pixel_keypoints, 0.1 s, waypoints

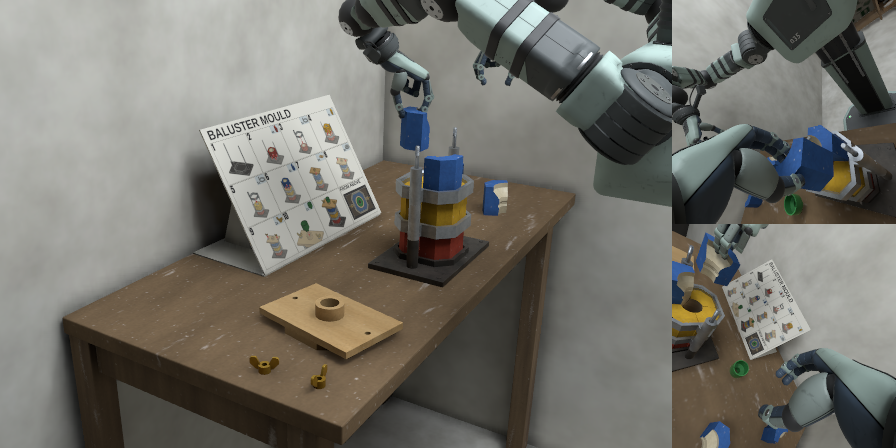R 342 -308 1564, -1 93 36, -98 -9 19, 38, tips 13 14 104, 20 64 105, 5 65 105, -8 34 55. L 140 -210 1363, 2 92 39, -98 10 -19, 20, tips 12 -23 104, 20 -56 105, 6 -56 105, -8 -36 47. Base. Camera 598, 0 -93 -36

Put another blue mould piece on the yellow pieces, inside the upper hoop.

R663198500669285500646283499t499500500i500500500m500501500r500500500 L574261507566357509580356507t502477492i498513495m499512495r500501501 B500500500
